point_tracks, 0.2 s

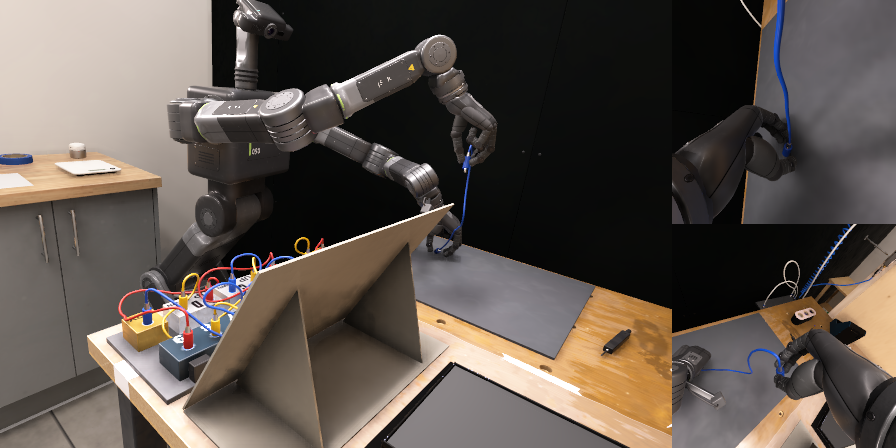R 282 -142 864, -5 88 47, 98 14 -15, 7, tips 15 35 124, 24 57 125, 7 57 125, -10 43 56, -22 42 51. L 292 73 1150, -15 81 57, -98 -20 3, 29, tips 15 -25 124, 23 -69 125, 7 -69 125, -10 -40 66, -22 -39 59. Base. Camera 1292, 8 -95 -32
0: (479.5, 99.1, 0.808)
1: (460.5, 156.0, 0.866)
2: (473.4, 157.4, 0.862)
3: (0.015, 0.035, 0.124)
4: (0.024, 0.057, 0.125)
5: (0.007, 0.057, 0.125)
6: (-0.010, 0.043, 0.056)
7: (-0.022, 0.042, 0.051)
10: (451.2, 214.0, 1.082)
11: (429.4, 246.8, 1.151)
12: (446.4, 250.3, 1.150)
13: (0.015, -0.025, 0.124)
14: (0.023, -0.069, 0.125)
15: (0.007, -0.069, 0.125)
16: (-0.010, -0.040, 0.066)
17: (-0.022, -0.039, 0.059)
base: (0.000, 0.000, 0.000)

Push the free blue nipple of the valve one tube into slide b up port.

0: (479.6, 99.1, 0.808)
1: (462.2, 156.1, 0.866)
2: (471.8, 157.2, 0.863)
3: (0.016, 0.047, 0.120)
4: (0.022, 0.051, 0.123)
5: (0.006, 0.050, 0.122)
6: (-0.010, 0.042, 0.056)
7: (-0.021, 0.041, 0.051)
10: (451.1, 214.3, 1.082)
11: (430.7, 247.3, 1.152)
12: (444.9, 250.3, 1.151)
13: (0.015, -0.028, 0.124)
14: (0.023, -0.066, 0.125)
15: (0.007, -0.063, 0.125)
17: (-0.021, -0.040, 0.059)
